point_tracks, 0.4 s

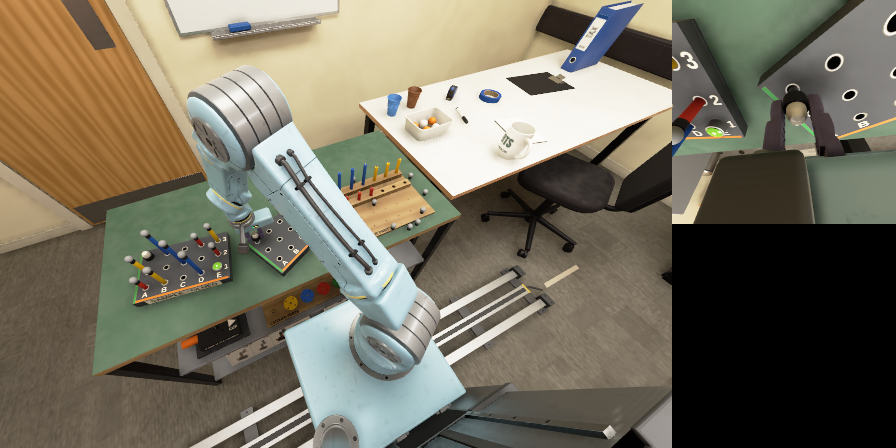R -260 40 751, -1 58 82, 90 -35 26, 24. Camera 698, 0 -58 -81
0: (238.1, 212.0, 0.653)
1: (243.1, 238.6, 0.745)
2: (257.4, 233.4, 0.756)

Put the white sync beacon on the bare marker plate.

0: (238.3, 212.9, 0.654)
1: (247.2, 237.9, 0.750)
2: (253.7, 235.6, 0.755)
